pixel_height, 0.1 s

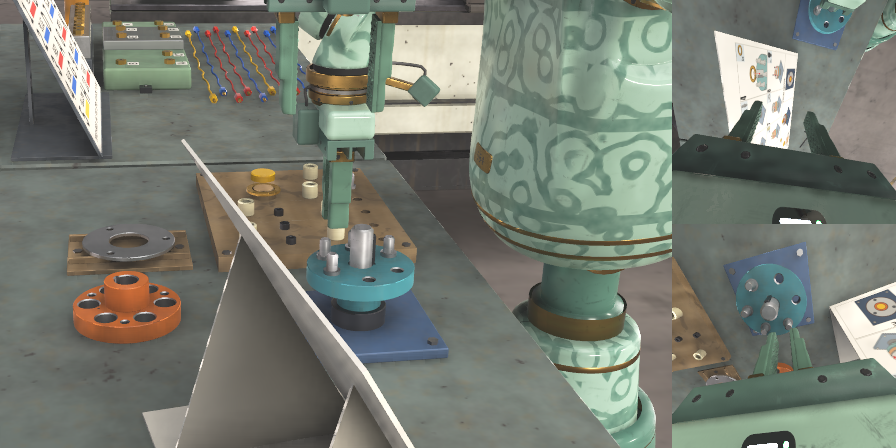R 14 391 1041, 0 100 -1, 21 -1 -98, 18. L 5 213 826, -1 100 9, 98 -1 19, 59. Base. Camera 515, 1 36 93, 100 -4 0

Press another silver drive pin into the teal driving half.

R336197127500500500508 L331094303
